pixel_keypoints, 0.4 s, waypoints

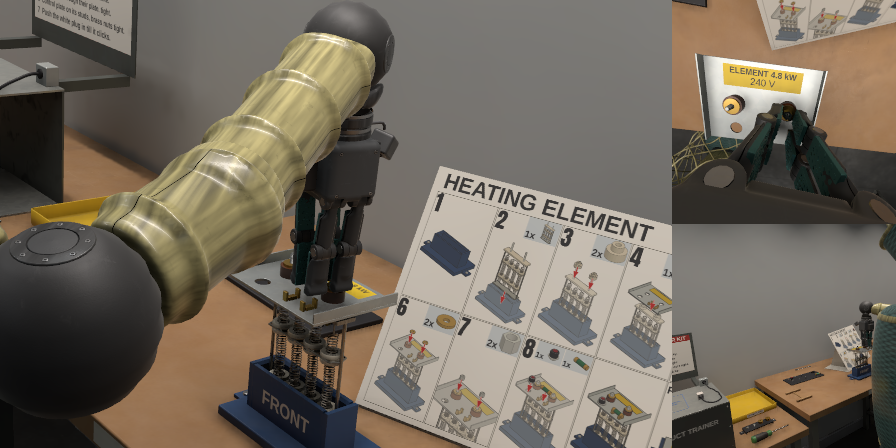R -14 47 1138, -11 93 35, 50 36 -79, 16. Camera 646, 9 -94 -34

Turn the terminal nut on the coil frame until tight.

R509405495481569485512578505
